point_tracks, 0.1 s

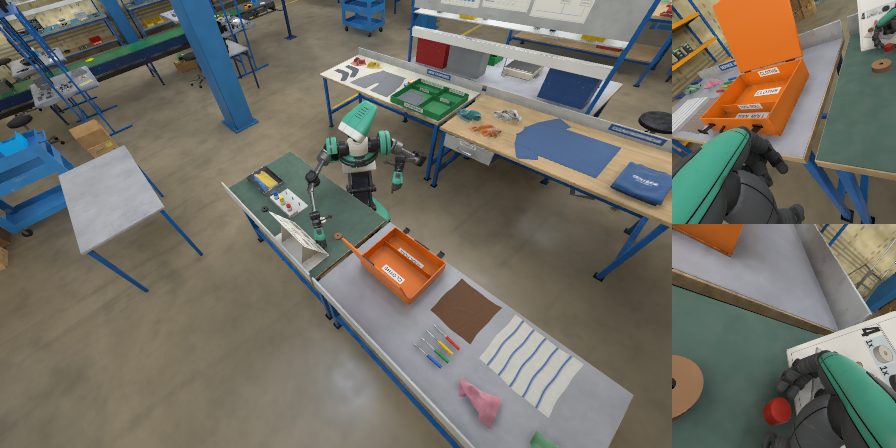R -86 137 2014, 12 62 77, 20 75 -63, 44, tips 15 17 124, 24 76 125, 6 76 125, -10 40 66, -21 40 59. L 410 -249 2038, -7 67 73, 14 -72 68, 23, tips 15 -21 124, 15 -73 125, 6 -43 74, -10 -40 66, -21 -39 60. Base. Camera 1656, -12 -62 -78
0: (320.3, 232.0, 1.922)
1: (322.2, 238.5, 2.035)
2: (323.8, 245.6, 1.994)
3: (0.015, 0.017, 0.124)
4: (0.024, 0.076, 0.125)
5: (0.006, 0.076, 0.125)
6: (-0.010, 0.040, 0.066)
7: (-0.021, 0.040, 0.059)
10: (395.1, 175.6, 1.950)
11: (391.4, 186.9, 2.053)
12: (391.3, 190.7, 2.024)
13: (0.015, -0.021, 0.124)
14: (0.015, -0.073, 0.125)
15: (0.006, -0.043, 0.074)
16: (-0.010, -0.040, 0.066)
17: (-0.021, -0.039, 0.060)
base: (0.000, 0.000, 0.000)

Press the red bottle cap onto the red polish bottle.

0: (320.3, 232.0, 1.922)
1: (322.4, 239.3, 2.030)
2: (323.6, 244.7, 1.999)
3: (0.015, 0.026, 0.124)
4: (0.024, 0.066, 0.125)
5: (0.006, 0.066, 0.125)
10: (395.1, 175.6, 1.950)
11: (391.4, 186.9, 2.053)
12: (391.3, 190.6, 2.024)
13: (0.015, -0.020, 0.124)
16: (-0.010, -0.040, 0.065)
17: (-0.021, -0.039, 0.059)
